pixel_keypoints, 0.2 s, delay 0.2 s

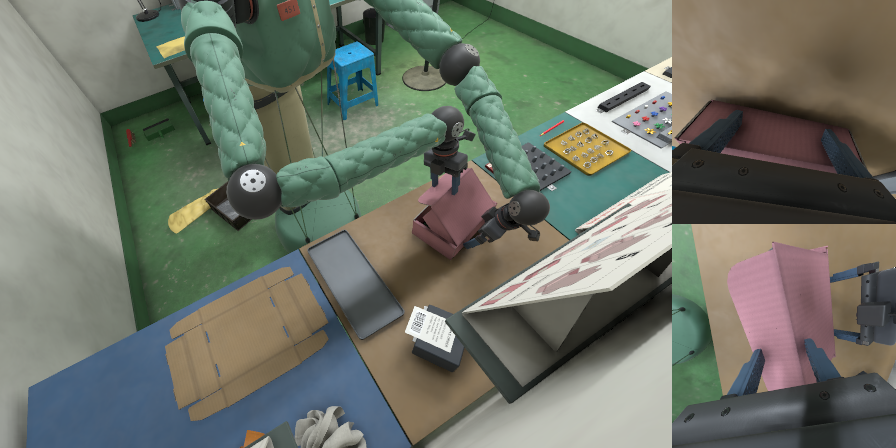R 325 -113 955, 23 67 70, 66 42 -62, 57. L 443 27 990, -18 32 93, -71 61 -35, 110. Base. Camera 905, -9 -57 -81

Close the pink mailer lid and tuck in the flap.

R612406507599446510624461503 L667492501629532501652493500 B500500500
